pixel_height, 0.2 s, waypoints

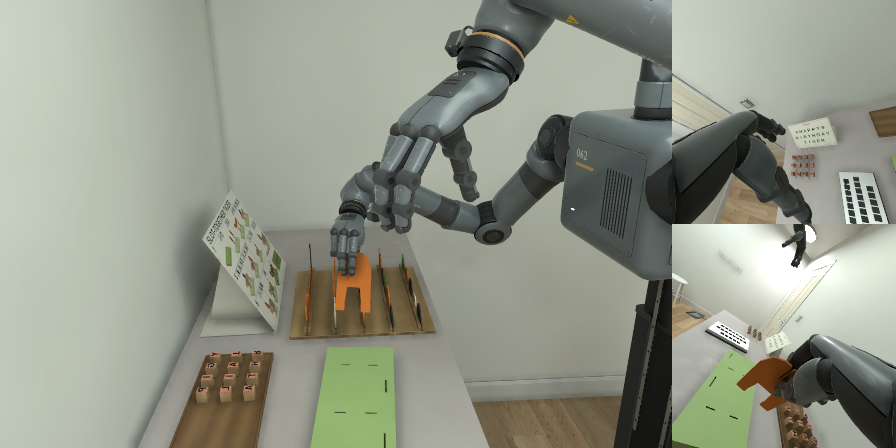R 8 488 1050, -11 88 -46, -23 -47 -85, 0, tips 17 41 124, 24 55 124, 6 53 125, -13 37 59. L 89 168 524, 0 100 0, 86 0 52, 96, tips 17 13 122, 29 -106 123, 6 -107 125, -18 -107 121. Base. Camera 701, -2 34 94, 100 4 0

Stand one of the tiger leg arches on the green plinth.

R351288181495483505501t506531484i499484493m500484490r500500500 L427200533
